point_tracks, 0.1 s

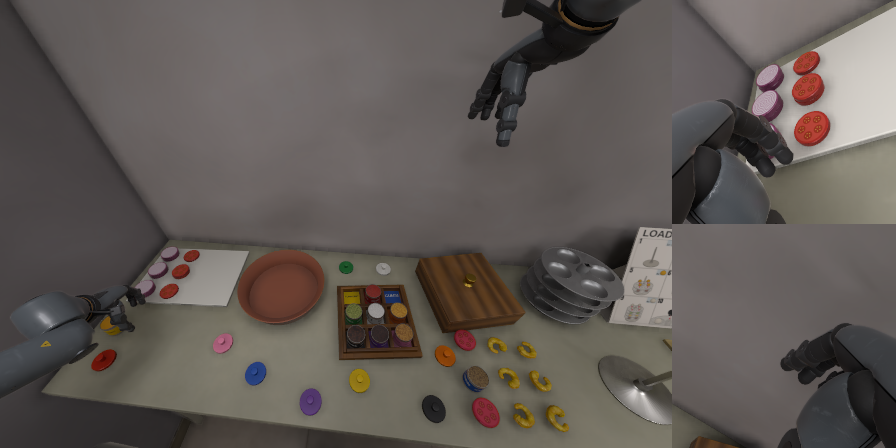R 259 -168 404, 0 74 67, 14 -67 73, 96, tips 17 -13 122, 29 106 123, 6 107 125, -18 107 121. L -551 244 658, 1 74 67, 33 63 -70, 61, tips 17 -8 123, 27 -85 125, 6 -86 124, -13 -40 67. Base. Camera 725, 0 -74 -67
0: (528.8, 30.7, 0.323)
1: (502.9, 136.3, 0.362)
2: (479.7, 111.0, 0.447)
3: (0.017, -0.013, 0.122)
4: (0.029, 0.106, 0.123)
5: (0.006, 0.107, 0.125)
6: (-0.018, 0.107, 0.121)
10: (103.6, 288.2, 0.577)
11: (128.5, 326.7, 0.630)
12: (136.2, 300.0, 0.687)
13: (0.017, -0.008, 0.123)
14: (0.027, -0.085, 0.125)
15: (0.006, -0.086, 0.124)
16: (-0.013, -0.040, 0.067)
base: (0.000, 0.000, 0.000)

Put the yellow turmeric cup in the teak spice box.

0: (528.6, 30.8, 0.324)
1: (502.8, 136.3, 0.362)
2: (479.6, 111.0, 0.447)
10: (84.2, 288.2, 0.583)
11: (112.0, 325.9, 0.637)
12: (117.5, 300.3, 0.691)
13: (0.017, -0.007, 0.123)
15: (0.006, -0.085, 0.124)
16: (-0.013, -0.040, 0.066)
